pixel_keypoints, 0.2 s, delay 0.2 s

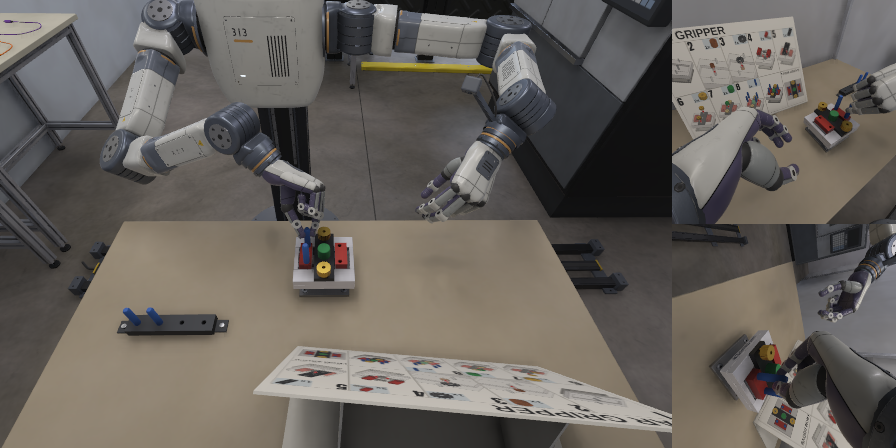R -53 12 642, 11 98 19, 98 -13 13, 0, tips 14 35 124, 16 55 126, 7 45 63, -10 43 56, -22 42 51. L 168 -41 634, -57 44 69, 23 -72 65, 32, tips 15 -23 124, 24 -71 125, 6 -71 125, -10 -40 66, -21 -39 59. Camera 607, 1 -67 -74

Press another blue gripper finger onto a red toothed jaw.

R463408493466506493476504494t507527488i505475488m500500500r500501499l501500501 L644412499590453497588479502t500500500i500499500m500500500l500500500
